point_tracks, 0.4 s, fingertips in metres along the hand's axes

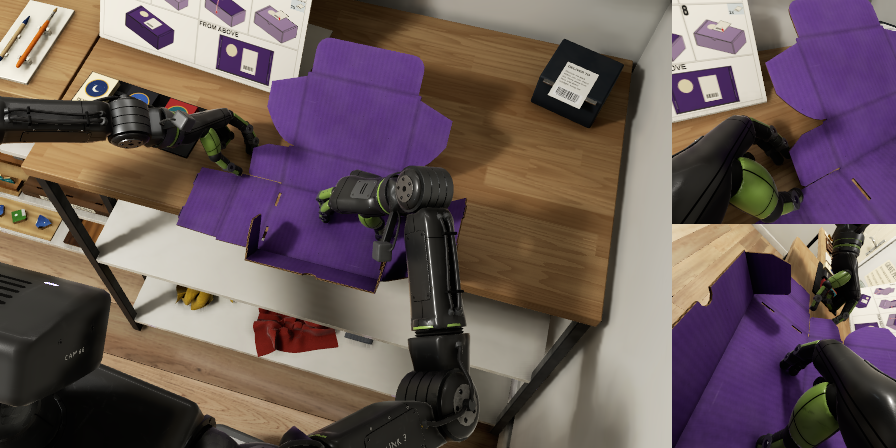R 28 0 1207, 3 39 92, -90 -39 19, 81, tips 15 -2 124, 24 93 126, 7 93 125, -10 41 65, -21 39 59. L -162 -116 1263, 53 62 58, -44 78 -45, 35, tips 15 -22 124, 23 -72 125, 6 -72 126, -10 -40 66, -22 -39 60. Base. Camera 1068, 1 -49 -87
0: (351.7, 192.2, 1.097)
1: (379.4, 234.7, 1.198)
2: (325.0, 211.4, 1.217)
3 thumb: (0.015, -0.002, 0.124)
4 index: (0.024, 0.093, 0.126)
5 middle: (0.007, 0.093, 0.125)
6 ring: (-0.010, 0.041, 0.065)
7 little: (-0.021, 0.039, 0.059)
10: (198.9, 107.9, 1.194)
11: (234.6, 168.7, 1.251)
12: (250.1, 145.5, 1.276)
13 thumb: (0.015, -0.022, 0.124)
14 index: (0.023, -0.072, 0.125)
15 middle: (0.006, -0.072, 0.126)
16 ring: (-0.010, -0.040, 0.066)
17 little: (-0.022, -0.039, 0.060)
base: (0.000, 0.000, 0.000)

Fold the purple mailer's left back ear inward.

0: (350.8, 196.6, 1.109)
1: (378.8, 238.8, 1.208)
2: (326.1, 216.7, 1.229)
3 thumb: (0.015, 0.000, 0.124)
4 index: (0.024, 0.093, 0.125)
10: (202.8, 114.1, 1.168)
11: (240.0, 174.7, 1.226)
12: (254.2, 152.9, 1.249)
13 thumb: (0.015, -0.024, 0.124)
14 index: (0.023, -0.069, 0.126)
15 middle: (0.006, -0.070, 0.126)
16 ring: (-0.009, -0.040, 0.066)
17 little: (-0.021, -0.039, 0.060)
